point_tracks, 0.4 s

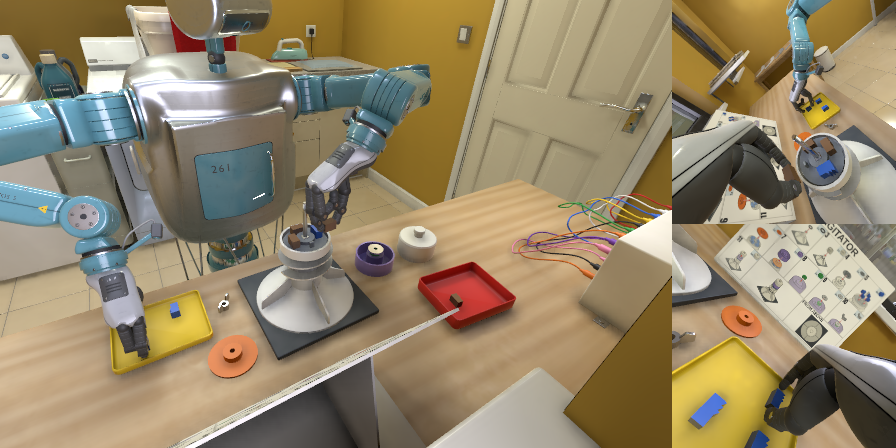R -335 201 582, -4 83 55, 50 50 -71, 18, tips 15 24 124, 15 70 125, 7 43 74. L -14 -5 581, -4 83 56, 75 -34 57, 9, tips 15 -29 124, 15 -62 125, 7 -44 63. Base. Camera 1328, 4 -83 -56
0: (119.6, 289.3, 0.516)
1: (139.9, 331.8, 0.595)
2: (142.0, 348.0, 0.569)
3: (0.015, 0.024, 0.124)
4: (0.015, 0.070, 0.125)
5: (0.007, 0.043, 0.074)
10: (328.9, 154.6, 0.514)
11: (333.1, 217.4, 0.589)
12: (320.1, 223.2, 0.572)
13: (0.015, -0.029, 0.124)
14: (0.015, -0.062, 0.125)
15: (0.007, -0.044, 0.063)
base: (0.000, 0.000, 0.000)

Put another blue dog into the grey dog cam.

0: (120.2, 290.0, 0.517)
1: (140.7, 334.6, 0.593)
2: (142.2, 346.1, 0.574)
3: (0.015, 0.032, 0.124)
4: (0.015, 0.062, 0.125)
10: (373.5, 166.9, 0.539)
11: (369.2, 227.1, 0.610)
12: (365.1, 232.5, 0.595)
13: (0.016, -0.044, 0.119)
14: (0.018, -0.047, 0.120)
